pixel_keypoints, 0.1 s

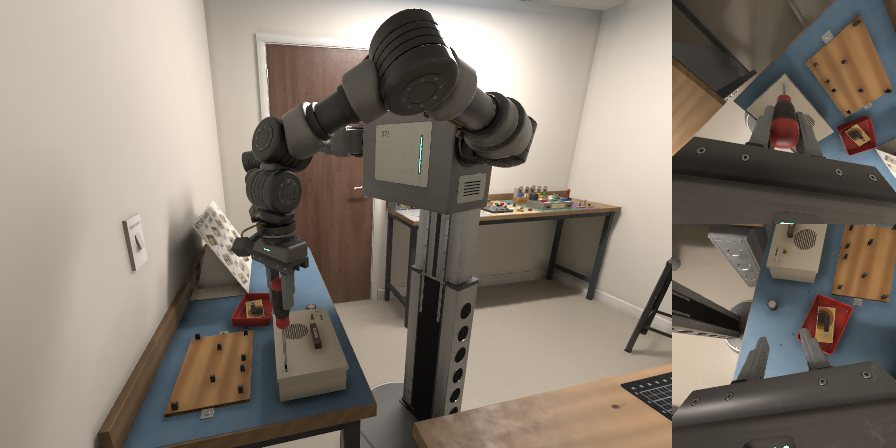R -195 47 977, 34 91 -22, -80 16 -58, 44. L -104 142 570, 1 96 27, -75 -17 64, 29. Base. Camera 518, 0 -96 -27

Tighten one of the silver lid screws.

R429471499 L442524501445608490446616510 B500500500
